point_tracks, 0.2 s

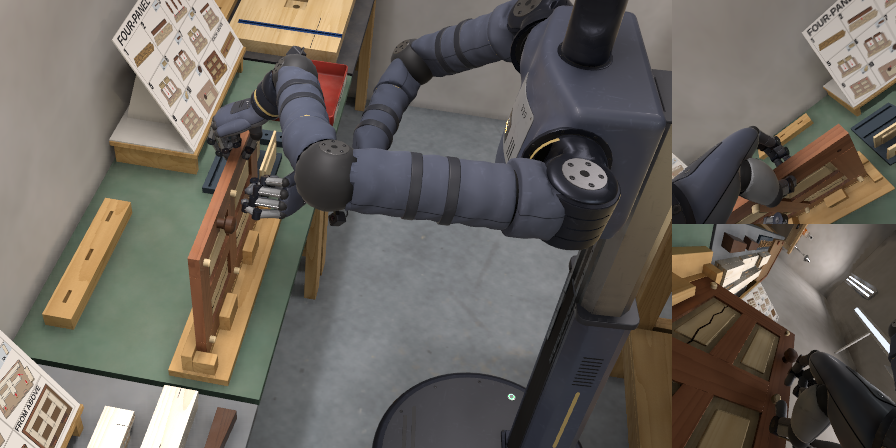R -166 -51 1510, -99 -13 3, -10 57 -81, 12, tips 18 28 106, 17 66 107, 7 44 74, -10 40 66, -21 39 60. L -177 -129 1559, -6 70 71, 98 16 -9, 14, tips 16 -34 124, 24 -63 125, 6 -63 125, -10 -43 56, -22 -42 51. Camera 2125, 5 -70 -71
0: (308.0, 202.4, 1.506)
1: (241.6, 188.8, 1.523)
2: (238.1, 198.7, 1.497)
3: (0.018, 0.028, 0.106)
4: (0.017, 0.066, 0.107)
5: (0.007, 0.044, 0.074)
6: (-0.010, 0.040, 0.066)
7: (-0.021, 0.039, 0.060)
10: (235.2, 97.8, 1.474)
11: (246.2, 152.9, 1.557)
12: (227.8, 149.9, 1.560)
13: (0.016, -0.034, 0.124)
14: (0.024, -0.063, 0.125)
15: (0.006, -0.063, 0.125)
16: (-0.010, -0.043, 0.056)
17: (-0.022, -0.042, 0.051)

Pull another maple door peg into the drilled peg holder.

0: (301.1, 200.5, 1.507)
1: (234.8, 187.0, 1.524)
2: (231.3, 197.0, 1.498)
4: (0.017, 0.067, 0.107)
6: (-0.010, 0.041, 0.065)
10: (235.2, 97.6, 1.474)
11: (242.4, 152.1, 1.558)
12: (231.5, 150.4, 1.560)
13: (0.019, -0.049, 0.119)
14: (0.023, -0.055, 0.123)
15: (0.006, -0.056, 0.122)
16: (-0.011, -0.043, 0.056)
17: (-0.021, -0.041, 0.051)
